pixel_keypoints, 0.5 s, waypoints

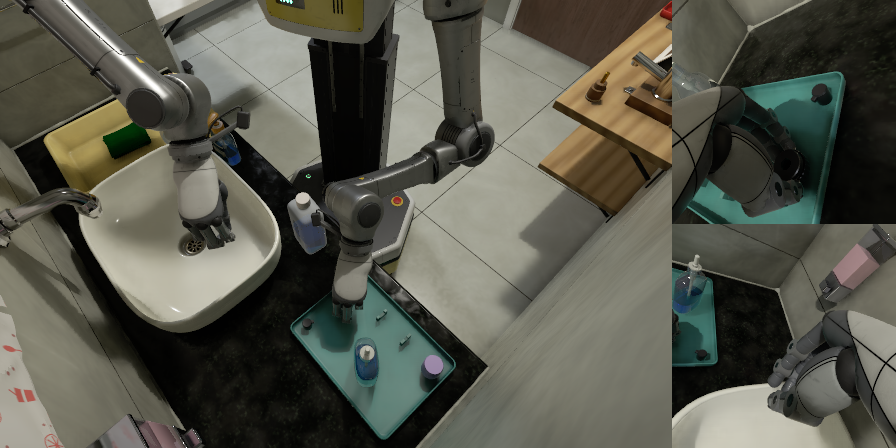R -198 13 717, 5 52 85, 8 85 -52, 3, tips 17 41 134, 26 60 135, 7 60 135, -11 44 72. L 21 168 877, 5 52 85, 15 -85 51, 29, tips 15 -28 134, 26 -74 135, 7 -73 135, -11 -44 63. Base. Camera 856, -4 -52 -85

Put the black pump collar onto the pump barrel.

R367452500390504498389517502t500500500m500500500r500500499 L512572404513596413513621419t501480494i498513496m500509496r500498497 B500499500
